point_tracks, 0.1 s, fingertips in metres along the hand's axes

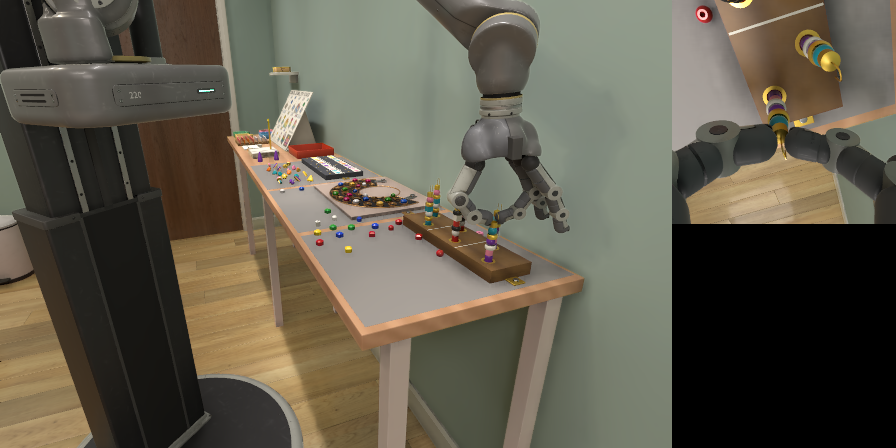R 271 -5 649, 11 92 37, 99 -11 -3, 4, tips 0 -17 158, 30 95 176, 0 11 161, -30 95 176. Base. Camera 1138, -3 -93 -36
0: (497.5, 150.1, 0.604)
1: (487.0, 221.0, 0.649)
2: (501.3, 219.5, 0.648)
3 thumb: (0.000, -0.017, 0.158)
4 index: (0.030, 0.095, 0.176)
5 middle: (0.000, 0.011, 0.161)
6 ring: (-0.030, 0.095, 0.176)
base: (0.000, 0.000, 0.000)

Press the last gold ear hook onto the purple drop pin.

0: (497.4, 149.7, 0.603)
1: (488.0, 220.5, 0.648)
2: (499.9, 219.3, 0.648)
3 thumb: (0.000, -0.012, 0.156)
5 middle: (0.000, 0.002, 0.156)
base: (0.000, 0.000, 0.001)
